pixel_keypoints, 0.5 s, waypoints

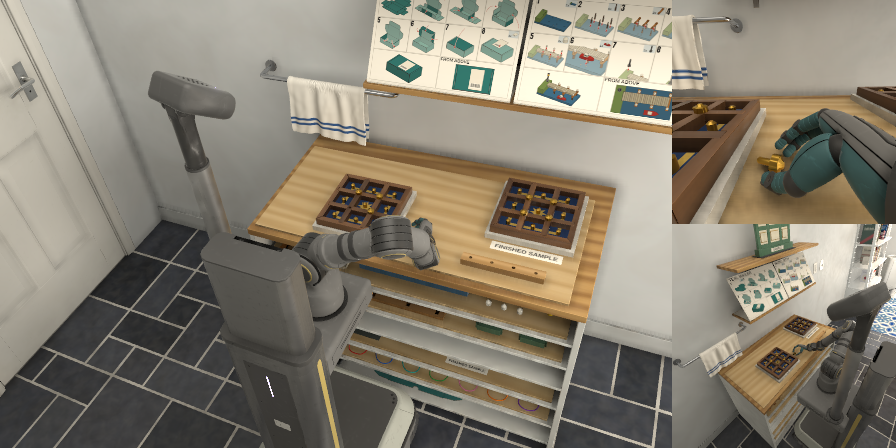R 225 19 1873, -40 7 91, 65 -68 34, 30, tips 12 18 104, 18 60 105, 4 61 105. Base. Camera 1341, -11 -72 -68

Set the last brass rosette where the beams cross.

R595504500569514502577501499t500506500i500492500m500492500 B500500500
